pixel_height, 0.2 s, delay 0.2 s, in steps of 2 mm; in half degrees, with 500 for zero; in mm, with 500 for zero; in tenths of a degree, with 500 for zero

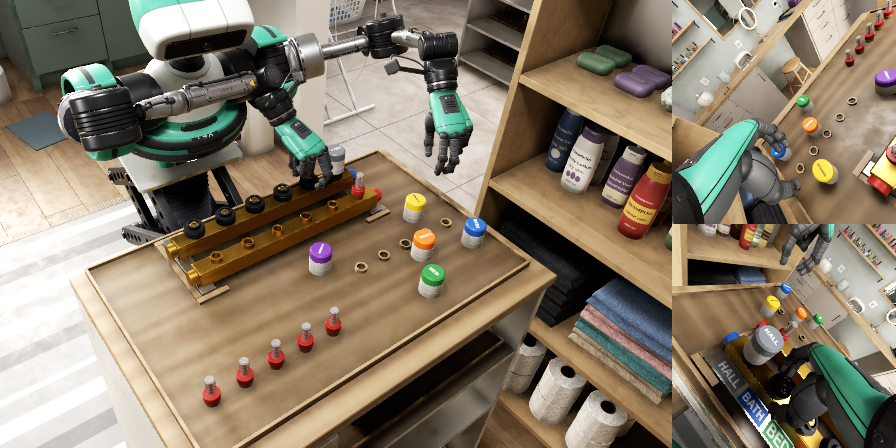R -11 764 1019, 0 100 -1, 85 0 -53, 46, tips 15 16 124, 24 77 125, 6 78 126, -9 41 61, -22 39 57. L 246 684 990, -1 100 -1, -30 0 95, 47, tips 15 -16 124, 24 -78 125, 6 -78 125, -10 -40 66, -21 -39 59. Base. Camera 1707, 4 66 75, 100 -6 0

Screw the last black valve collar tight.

R307176471500453500473t501511499i500493500m500492500r500500503l501500501 L435159511500500500501t500500500i500500500m500499500r500500500l500500500
